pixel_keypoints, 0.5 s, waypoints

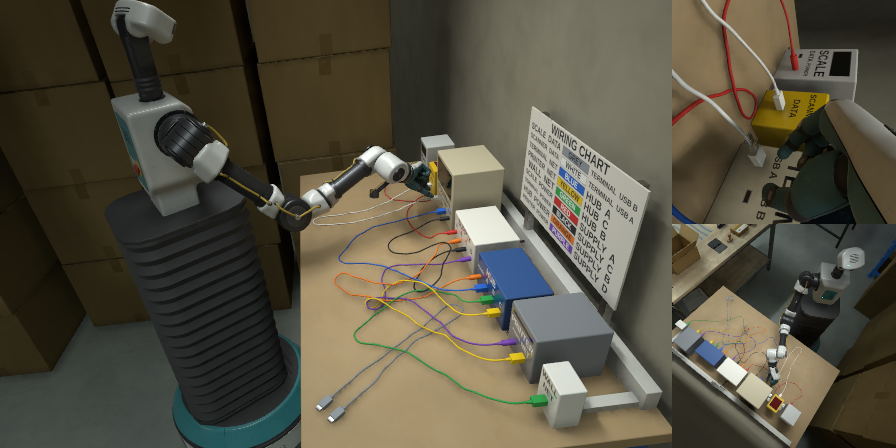R 300 -107 1493, 78 52 35, -1 -55 83, 15, tips 15 26 125, 15 68 126, 6 43 74, -10 40 66, -21 39 60. Base. Camera 1658, -10 -84 -53

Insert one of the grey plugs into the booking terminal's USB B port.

R570453405595504377601493379t500500500i500499500m500500500r500500500l500500500 B500500500
